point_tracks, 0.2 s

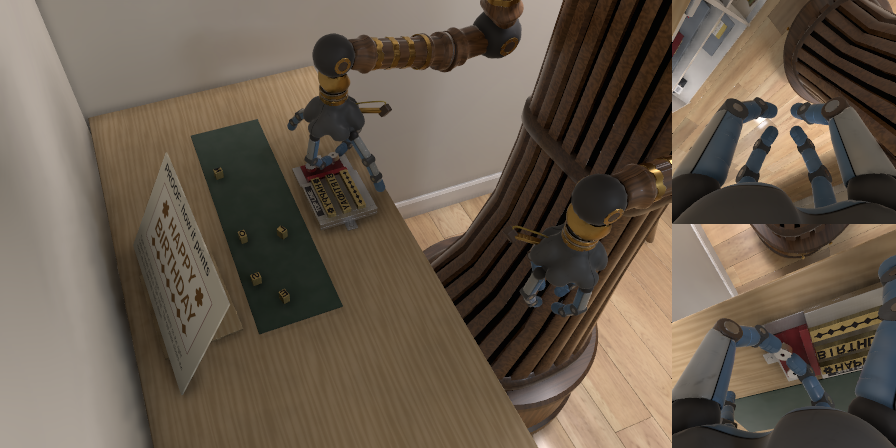R -5 -149 1397, 0 62 78, -70 56 -45, 18, tips 0 -18 161, 140 0 161, 0 19 161, -139 0 161. L 416 138 1187, -1 63 78, -42 -71 57, 34, tips 0 27 179, 27 0 179, 0 -27 178, -27 0 179. Base. Camera 1844, 0 -63 -78
0: (332.8, 118.2, 1.303)
1: (338.7, 153.7, 1.405)
2: (327.2, 162.1, 1.388)
3: (0.000, -0.018, 0.161)
4: (0.140, 0.000, 0.161)
5: (0.000, 0.019, 0.161)
6: (-0.139, 0.000, 0.161)
10: (566.8, 257.8, 1.093)
11: (539.7, 283.0, 1.202)
12: (556.7, 304.4, 1.172)
13: (0.000, 0.027, 0.179)
14: (0.027, 0.000, 0.179)
15: (0.000, -0.027, 0.178)
16: (-0.027, 0.000, 0.179)
base: (0.000, 0.000, 0.000)

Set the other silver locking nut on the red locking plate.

0: (333.1, 120.6, 1.309)
1: (336.6, 157.4, 1.408)
2: (329.7, 162.5, 1.398)
3: (0.000, -0.002, 0.148)
5: (0.001, -0.005, 0.142)
6: (-0.140, 0.000, 0.160)
10: (566.8, 257.8, 1.093)
11: (539.6, 282.8, 1.202)
12: (556.8, 304.5, 1.171)
15: (0.000, -0.027, 0.179)
